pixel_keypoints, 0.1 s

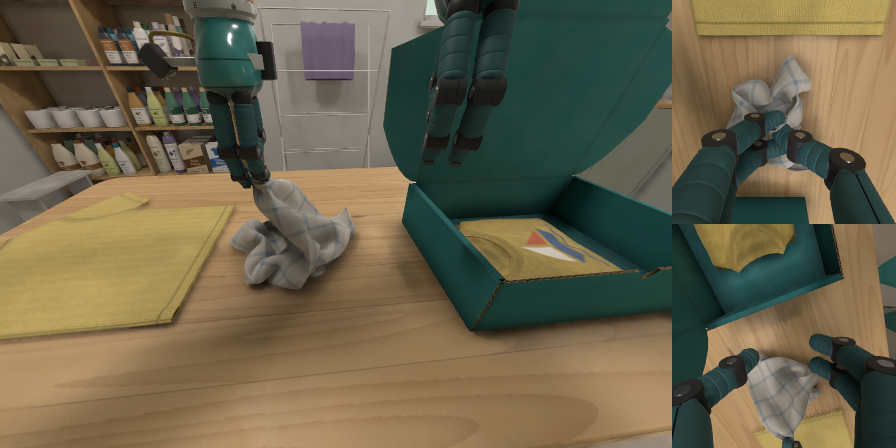R 101 -85 220, 1 82 57, -20 56 -80, 44, tips 0 -31 145, 12 30 147, -12 30 147. L -105 -67 291, 0 83 56, -5 -56 82, 0, tips 0 -1 142, 12 -7 149, -12 -1 142. Base. Head -6 34. Camera 236, 0 -82 -57

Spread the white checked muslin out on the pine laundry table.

R623136563584371532591396557t500500500i500500500m500500500 L386250481415420486410428485t500476483i500529482m500513493
